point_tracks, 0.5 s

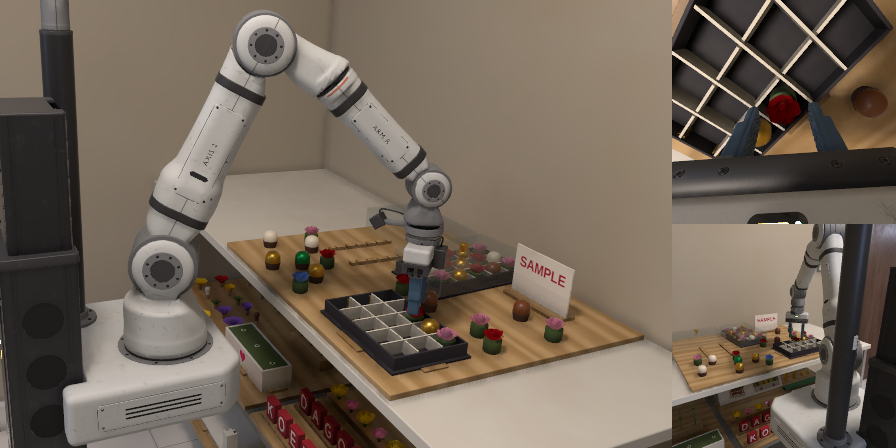R 149 144 1370, -6 95 31, 30 -29 91, 50. Base. Camera 1404, 6 -95 -31
0: (421.8, 239.6, 1.333)
1: (412.0, 308.1, 1.339)
2: (419.4, 293.7, 1.402)
base: (0.000, 0.000, 0.000)

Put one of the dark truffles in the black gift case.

0: (434.2, 215.1, 1.389)
1: (424.7, 281.0, 1.394)
2: (431.3, 268.3, 1.458)
